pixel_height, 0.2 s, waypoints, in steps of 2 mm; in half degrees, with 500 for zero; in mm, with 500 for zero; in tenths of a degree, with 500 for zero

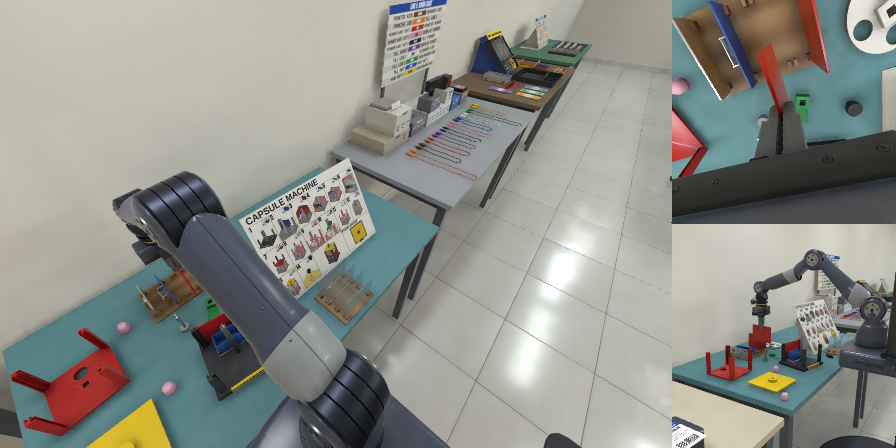R -463 634 480, 0 100 0, 70 0 72, 3. Base. Camera 1560, 0 70 72, 100 0 0

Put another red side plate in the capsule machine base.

R173270476499503500497 B500500500
